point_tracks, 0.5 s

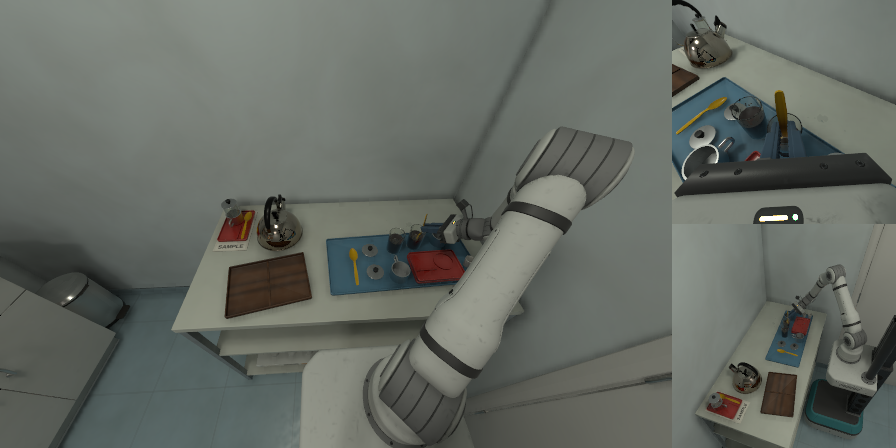R 331 14 826, -62 -2 79, 67 -54 51, 10. Base. Camera 1571, 0 -69 -72
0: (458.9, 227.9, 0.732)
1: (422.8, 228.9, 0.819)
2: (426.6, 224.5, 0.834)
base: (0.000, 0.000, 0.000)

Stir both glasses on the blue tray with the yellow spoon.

0: (455.2, 227.6, 0.737)
1: (419.9, 228.4, 0.825)
2: (423.3, 224.5, 0.838)
